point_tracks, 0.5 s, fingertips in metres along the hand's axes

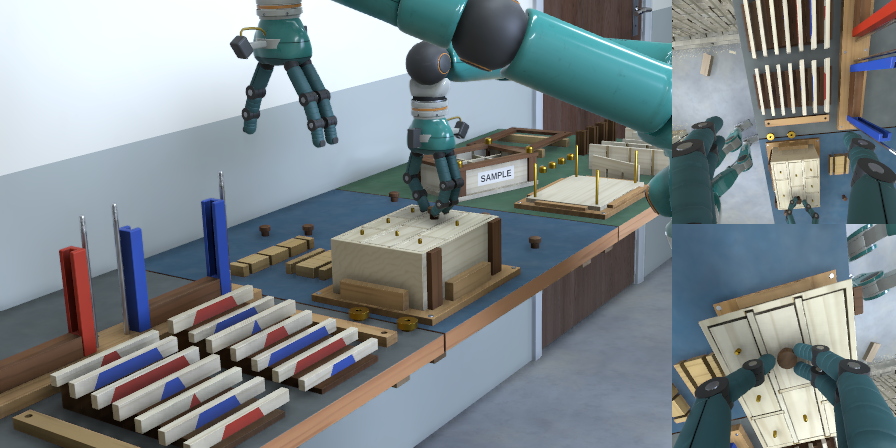R 160 -33 1838, 5 97 23, 66 14 -74, 19, tips 0 -18 145, 12 18 147, -12 18 147. L -66 -127 1470, 4 96 27, -70 -16 69, 126, tips 0 75 145, 12 -74 147, -12 -74 147. Base. Camera 598, -5 -96 -27
0: (429.1, 131.9, 1.810)
1: (422.7, 201.7, 1.852)
2: (439.8, 204.8, 1.823)
3 thumb: (0.000, -0.018, 0.145)
4 index: (0.012, 0.018, 0.147)
5 middle: (-0.012, 0.018, 0.147)
10: (279.9, 37.0, 1.438)
11: (249.6, 122.5, 1.521)
12: (323.3, 133.2, 1.420)
13 thumb: (0.000, 0.075, 0.145)
14 index: (0.012, -0.074, 0.147)
15 middle: (-0.012, -0.074, 0.147)
base: (0.000, 0.000, 0.000)

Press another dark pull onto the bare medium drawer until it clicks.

0: (443.4, 115.9, 1.818)
1: (430.9, 184.2, 1.872)
2: (459.3, 189.4, 1.825)
3 thumb: (0.000, -0.031, 0.146)
4 index: (0.012, 0.031, 0.147)
5 middle: (-0.012, 0.030, 0.147)
